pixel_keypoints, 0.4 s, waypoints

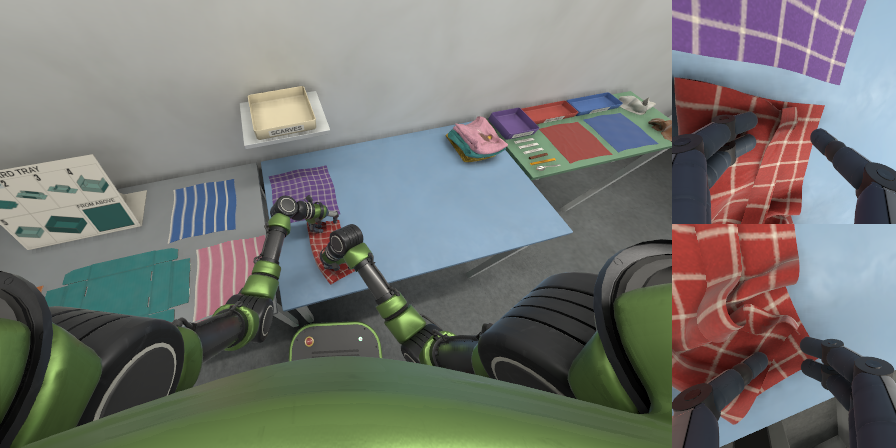R 27 155 882, 29 42 86, 95 -26 -19, 30, tips 0 -24 145, 12 23 146, -12 23 146. L -36 2 960, 32 35 88, 89 -43 -16, 50, tips 0 34 146, 12 -33 146, -12 -33 146. Base. Camera 1634, 0 -48 -88

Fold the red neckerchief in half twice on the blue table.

R497554491499571494514565491t500499501i500500500m500500500 L479482501499493500482506502t500500500i500497501m500499500 B500500500
